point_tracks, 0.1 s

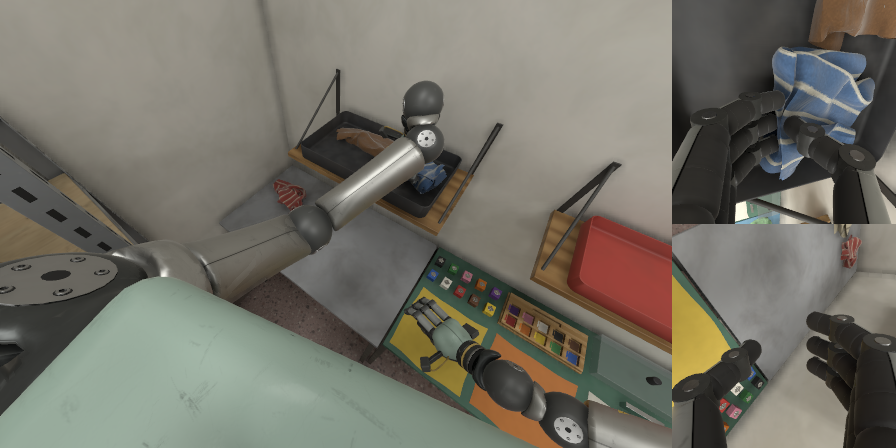R 221 246 646, -36 -17 92, -39 -87 -31, 40, tips 0 -30 145, 23 28 147, 0 28 147, -23 28 146. L 212 -149 684, 19 36 91, 61 -77 18, 3, tips 0 9 142, 23 -9 145, 0 -12 146, -23 -9 145. Base. Head 23 54. Camera 917, 0 -58 -81
0: (455.1, 343.7, 0.536)
1: (421.4, 323.8, 0.655)
2: (415.0, 307.0, 0.636)
3: (0.000, -0.030, 0.145)
4: (0.023, 0.028, 0.147)
5: (0.000, 0.028, 0.147)
6: (-0.023, 0.028, 0.146)
10: (415.0, 141.5, 0.575)
11: (412.5, 166.9, 0.686)
12: (407.9, 173.0, 0.682)
13: (0.000, 0.009, 0.142)
14: (0.023, -0.009, 0.145)
15: (0.000, -0.012, 0.146)
16: (-0.023, -0.009, 0.145)
base: (0.000, 0.000, 0.000)
head: (0.397, 0.950)

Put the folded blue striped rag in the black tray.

10: (413.4, 145.1, 0.578)
11: (409.8, 171.7, 0.689)
12: (405.9, 176.8, 0.685)
13: (0.000, 0.005, 0.141)
14: (0.023, -0.008, 0.145)
15: (0.000, -0.008, 0.145)
16: (-0.023, -0.008, 0.145)
head: (0.395, 0.948)
